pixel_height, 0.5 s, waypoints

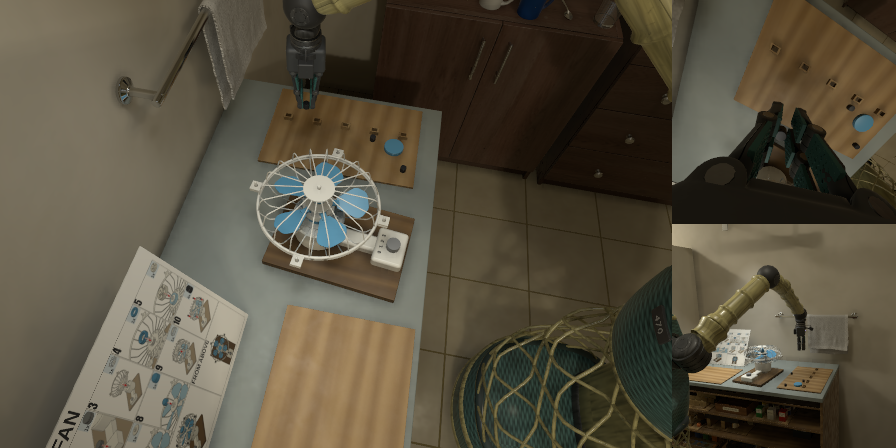R -39 750 780, -1 100 0, 100 1 2, 15. Base. Camera 939, 3 86 50, 100 -4 0

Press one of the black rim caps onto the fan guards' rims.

R334104244499528499485 B500500500
